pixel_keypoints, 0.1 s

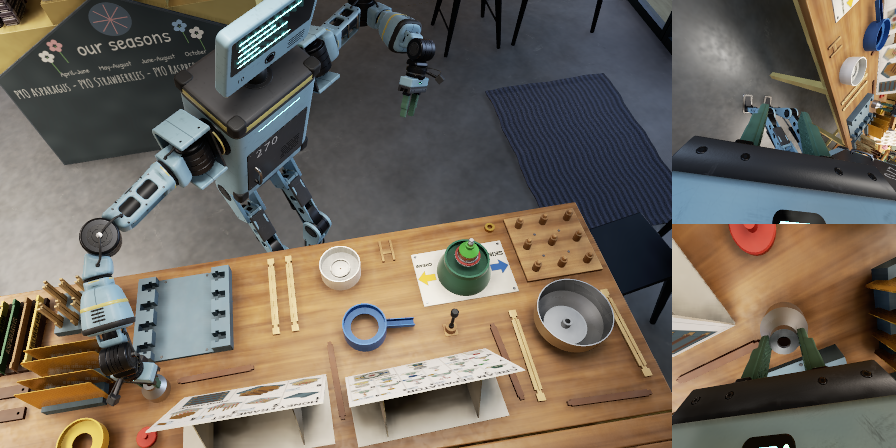R -532 454 1455, 8 55 83, -99 -3 12, 37. L 244 -380 1746, -16 90 41, -62 24 -75, 42. Base. Camera 1469, -8 -56 -83

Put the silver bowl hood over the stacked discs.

R297715498321735498306733497
